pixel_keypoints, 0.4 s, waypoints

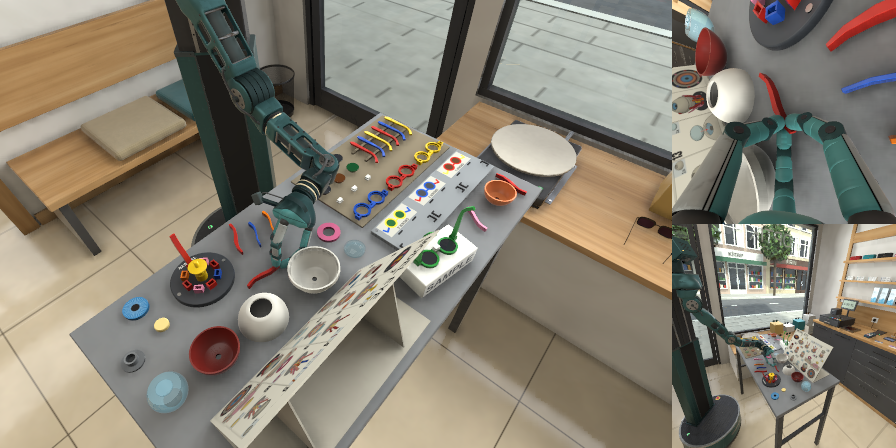R -131 83 909, -34 93 10, 32 1 95, 4, tips 0 -8 153, 9 5 153, -10 6 153. Base. Camera 759, 1 -66 -75

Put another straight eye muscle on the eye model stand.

R460481501441553504444553497t500506497i491495496m509495495 B500500500
